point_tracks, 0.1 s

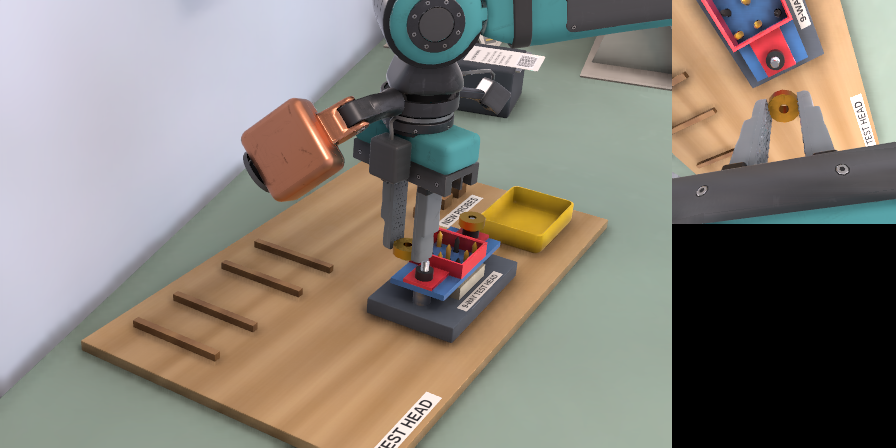R 68 16 977, -4 89 46, 71 35 -61, 25. Camera 575, 5 -89 -46
0: (416.6, 121.4, 0.922)
1: (389.4, 231.2, 0.991)
2: (425.1, 248.5, 0.964)

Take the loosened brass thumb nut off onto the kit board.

0: (397.9, 140.5, 0.909)
1: (382.2, 254.5, 0.972)
2: (394.6, 263.9, 0.957)
